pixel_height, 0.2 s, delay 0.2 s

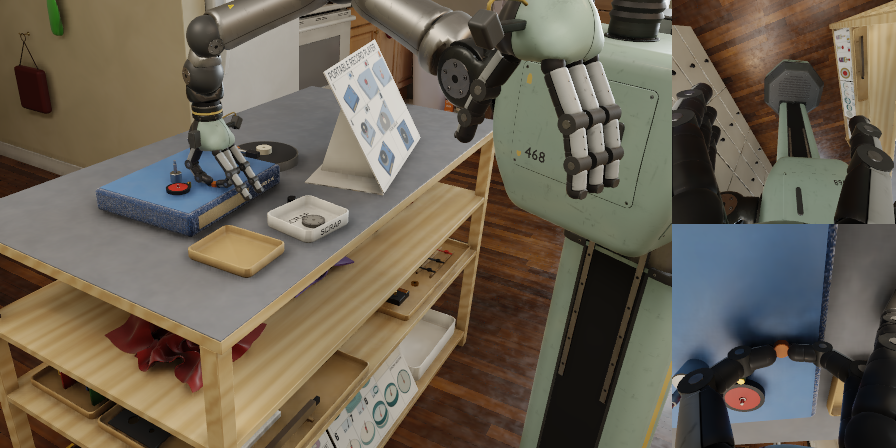R -235 516 1180, 5 100 -2, 90 -5 -44, 9, tips 0 -16 128, 23 91 138, 0 11 130, -23 94 137. L 182 193 548, 0 100 0, -58 0 82, 126, tips 0 76 145, 23 -74 147, 0 -74 147, -23 -74 147. Camera 573, 1 45 89, 100 -3 0

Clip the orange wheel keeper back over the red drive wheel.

R215177077500500500491t500514491i500492505m500478485r500495503 L524148379500500500500
